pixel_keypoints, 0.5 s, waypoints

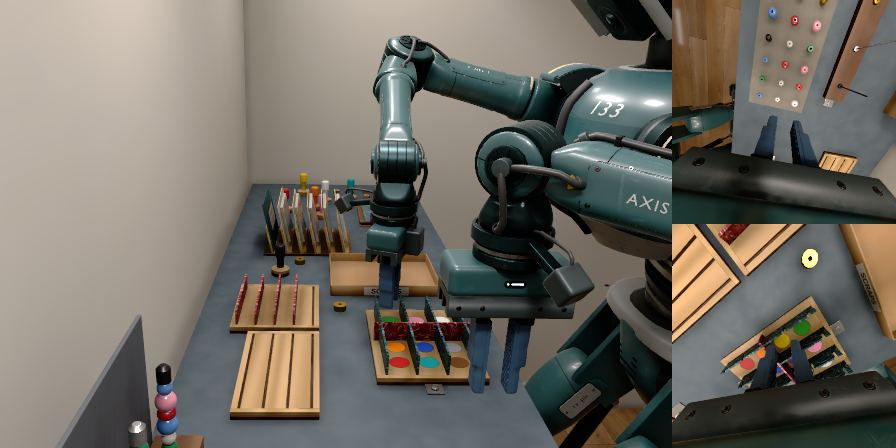R 81 110 921, -2 95 32, 36 -29 89, 20. L 148 144 568, -3 95 32, -100 -2 -4, 20. Base. Camera 466, 2 -95 -32

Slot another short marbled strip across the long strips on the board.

R506485545495596550515588535 L670550500 B500500500
